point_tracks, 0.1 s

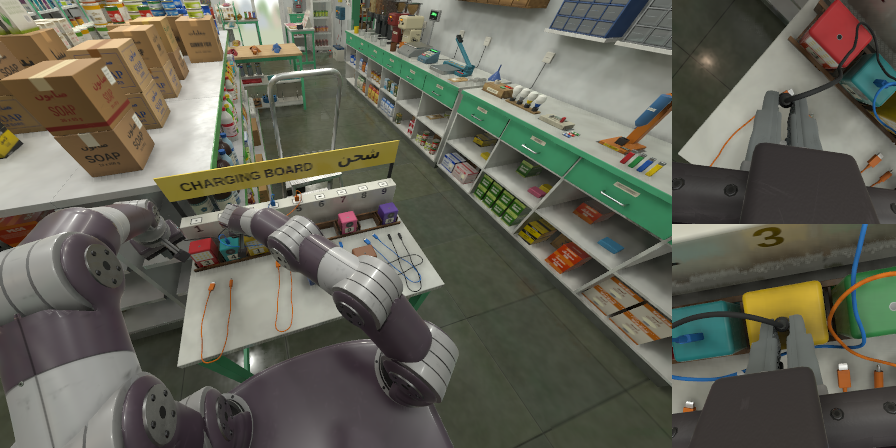R -313 31 830, -15 21 97, 95 -22 20, 11. L -476 80 649, -30 43 85, 66 -56 51, 11. Base. Camera 772, 0 -67 -74
0: (242.5, 224.8, 0.714)
1: (246.1, 232.4, 0.827)
2: (254.6, 230.4, 0.833)
10: (154.6, 234.9, 0.546)
11: (176.1, 247.5, 0.656)
12: (165.3, 254.1, 0.641)
base: (0.000, 0.000, 0.000)

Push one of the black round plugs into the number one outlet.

0: (243.3, 226.3, 0.719)
1: (248.3, 233.4, 0.833)
2: (254.0, 232.2, 0.837)
10: (154.7, 234.8, 0.547)
11: (174.4, 248.5, 0.654)
12: (167.3, 252.8, 0.644)
